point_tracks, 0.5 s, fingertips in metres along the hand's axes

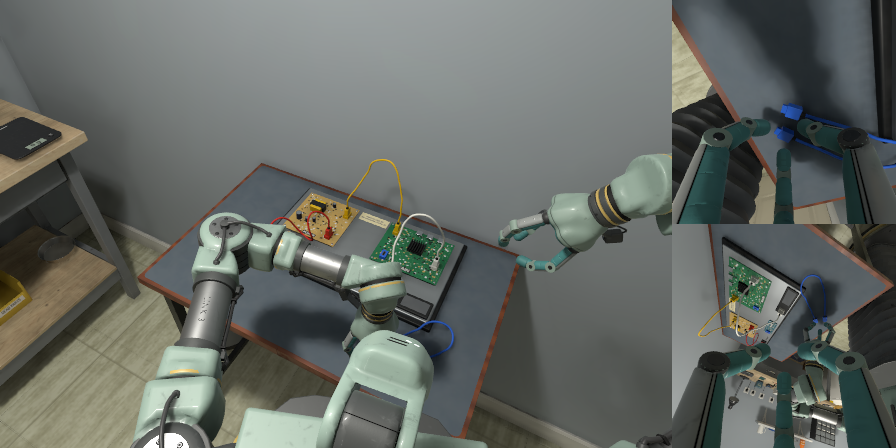R 316 36 770, -51 38 78, -50 61 -62, 36, tips 0 -26 146, 23 13 146, -22 13 147. L 75 269 930, -1 71 71, 33 -67 67, 36, tips 0 26 146, 22 -13 146, -23 -13 146. Base. Camera 1744, 1 -71 -71
0: (580.8, 217.1, 0.677)
1: (520.1, 233.8, 0.788)
2: (512.2, 254.3, 0.753)
3 thumb: (0.000, -0.026, 0.146)
4 index: (0.023, 0.013, 0.146)
5 middle: (-0.022, 0.013, 0.147)
10: (374.7, 319.4, 0.845)
11: (374.2, 339.7, 0.949)
12: (366.8, 362.6, 0.911)
13 thumb: (0.000, 0.026, 0.146)
14 index: (0.022, -0.013, 0.146)
15 middle: (-0.023, -0.013, 0.146)
base: (0.000, 0.000, 0.000)

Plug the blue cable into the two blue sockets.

0: (580.9, 217.1, 0.677)
1: (520.2, 233.8, 0.788)
2: (512.3, 254.3, 0.753)
4 index: (0.023, 0.013, 0.147)
10: (378.3, 336.6, 0.858)
11: (377.1, 354.8, 0.962)
12: (370.1, 378.2, 0.924)
